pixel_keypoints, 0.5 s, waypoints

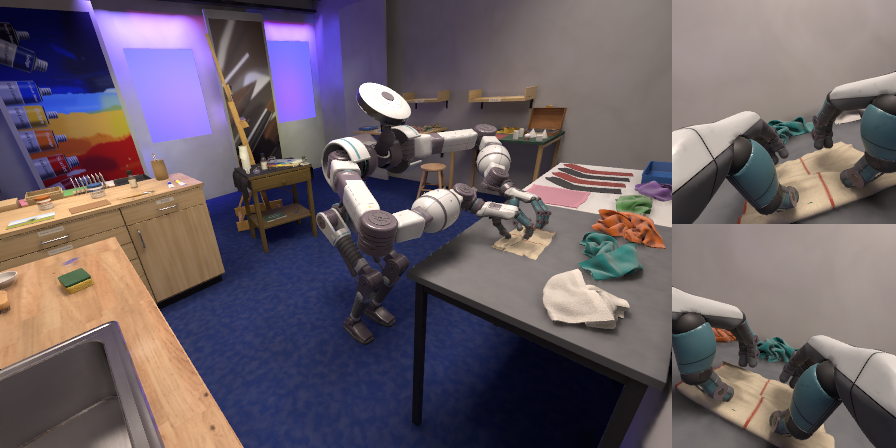R 686 36 1165, 59 77 25, 55 -15 -83, 50, tips 21 23 153, 30 93 154, 6 93 155. L 761 4 1211, 7 99 -14, -54 15 83, 49, tips 22 -23 153, 30 -93 154, 5 -93 155. Base. Camera 1407, -8 -91 -41

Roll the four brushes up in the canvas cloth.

R669477488675515485692513492t500500500i500500500m500499500 L691457488687503485704500493t500499500i500500500m500501500
